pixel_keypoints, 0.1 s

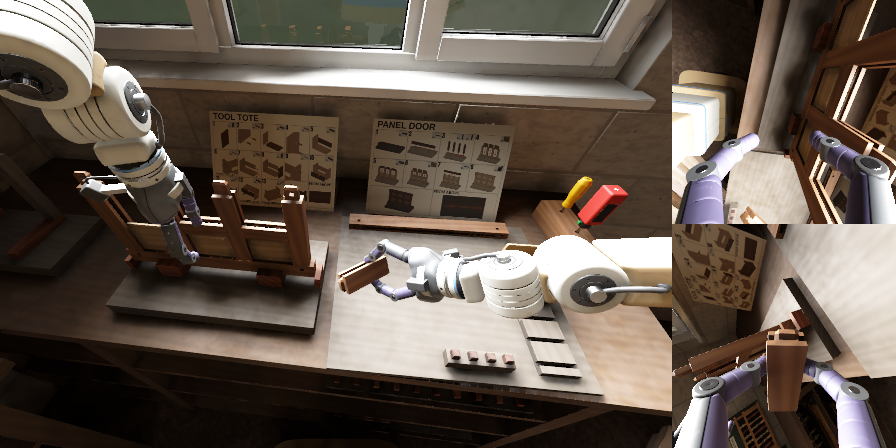R 71 88 545, -66 5 75, 27 95 18, 25, tips 0 -20 145, 0 21 146. L -236 21 471, -1 58 81, -20 -80 57, 53, tips 0 35 146, 0 -35 147. Base. Head 0 46. Camera 668, 0 -69 -72

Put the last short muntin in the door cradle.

R569584464507556445511577452t500530485i500455472 L354442449382497458393551448t500500500i500500500 B500500500
